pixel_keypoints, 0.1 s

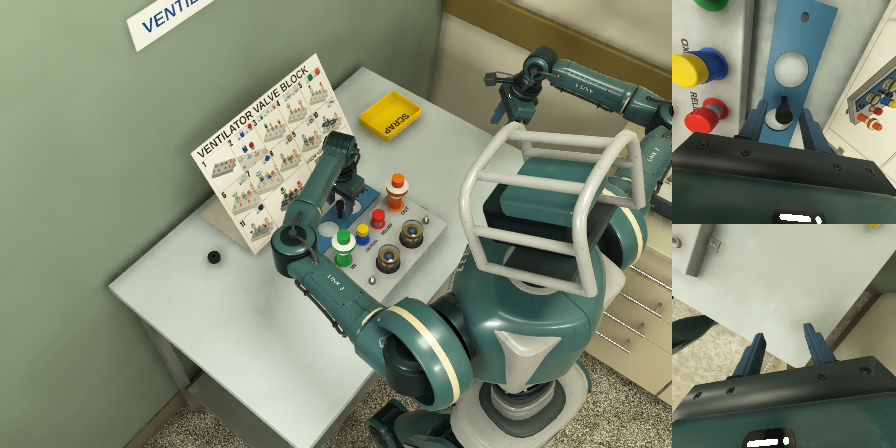R 402 -235 1566, -24 58 78, -10 -82 57, 53. L 10 -46 1552, 1 58 81, -78 -51 37, 45. Base. Camera 1299, -1 -58 -82

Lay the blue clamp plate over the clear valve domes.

R683303500 L503423500498466496508475504 B500500500
